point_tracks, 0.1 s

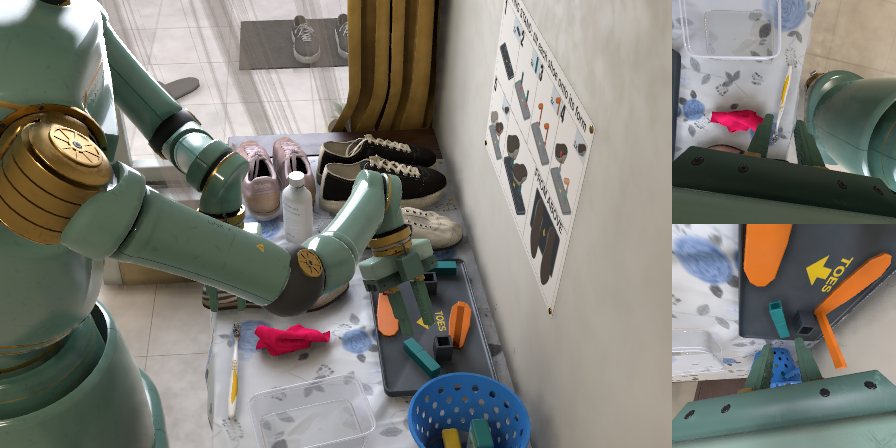R 127 154 1305, 32 94 14, 84 -35 43, 30. L -164 117 1258, 2 91 40, -100 3 -3, 30. Base. Camera 1028, 0 -77 -63
0: (392.4, 249.9, 1.288)
1: (403.2, 327.7, 1.294)
2: (428.6, 315.1, 1.315)
10: (221.3, 228.3, 1.210)
11: (210.3, 301.2, 1.257)
12: (243.4, 300.1, 1.259)
base: (0.000, 0.000, 0.000)

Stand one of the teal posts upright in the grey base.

0: (389.7, 266.5, 1.313)
1: (399.7, 342.8, 1.320)
2: (424.6, 330.2, 1.342)
10: (221.4, 228.3, 1.210)
11: (210.4, 301.2, 1.258)
12: (243.5, 300.1, 1.259)
